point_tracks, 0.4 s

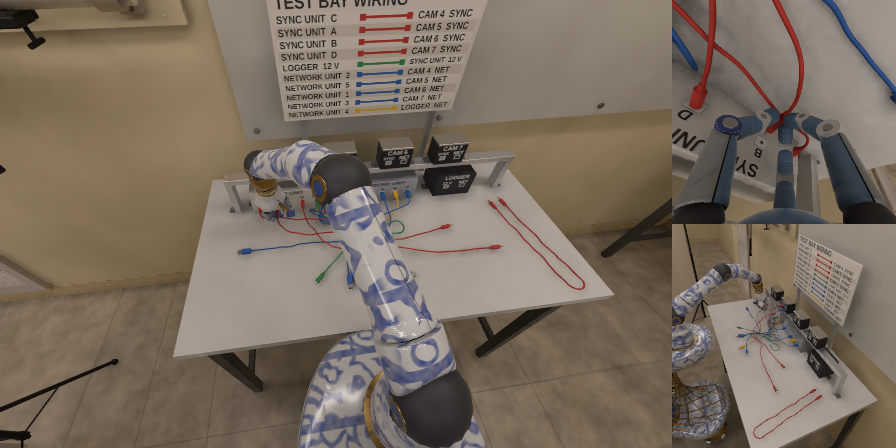R -198 -29 906, -3 46 89, -95 27 -17, 5, tips 0 -15 146, 5 5 145, -6 6 144. Base. Head -8 50. Camera 1524, 0 -64 -77
0: (268.1, 193.8, 0.800)
1: (278.5, 213.1, 0.908)
2: (271.1, 215.1, 0.904)
3: (0.000, -0.015, 0.146)
4: (0.005, 0.005, 0.145)
5: (-0.006, 0.006, 0.144)
base: (0.000, 0.000, 0.000)
head: (-0.140, 0.872)

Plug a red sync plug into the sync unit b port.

0: (265.0, 188.5, 0.806)
1: (275.3, 209.8, 0.912)
2: (269.3, 211.2, 0.909)
3: (0.000, 0.000, 0.139)
4: (-0.010, -0.006, 0.134)
5: (0.008, -0.004, 0.134)
